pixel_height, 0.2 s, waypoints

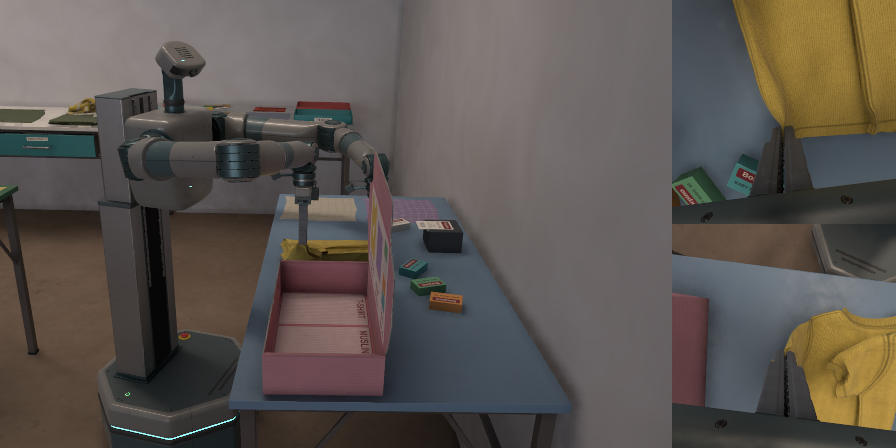R -82 660 1656, 0 99 -15, -1 15 99, 2. L 158 704 1707, 10 98 -14, -1 15 99, 3. Base. Camera 752, 1 34 94, 100 -3 0

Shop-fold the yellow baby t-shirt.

R302233101495500500502 L379246051495501500497
